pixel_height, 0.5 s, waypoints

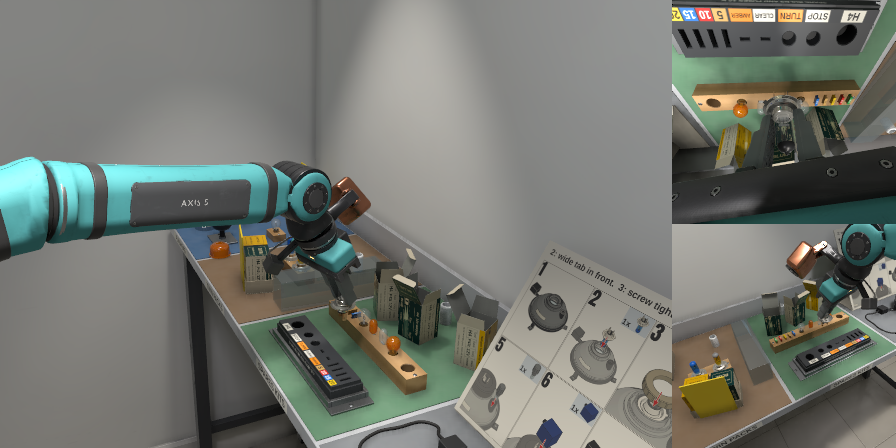R 21 508 987, 34 90 27, -64 1 77, 22. Camera 636, 1 36 93, 100 -2 0

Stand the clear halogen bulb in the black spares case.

R297296090501495501495
